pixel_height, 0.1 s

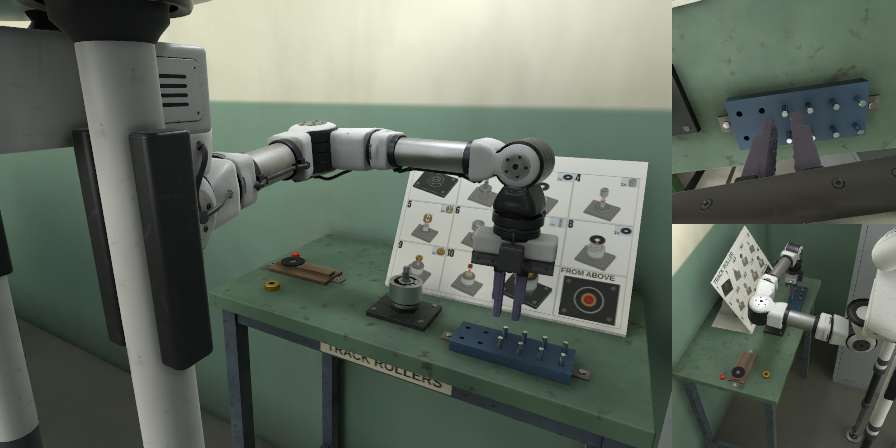R 261 321 622, 0 100 0, 89 0 -45, 16. Base. Camera 387, 0 29 96, 100 0 0

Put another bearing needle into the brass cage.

R505312058500501499500 B500500500
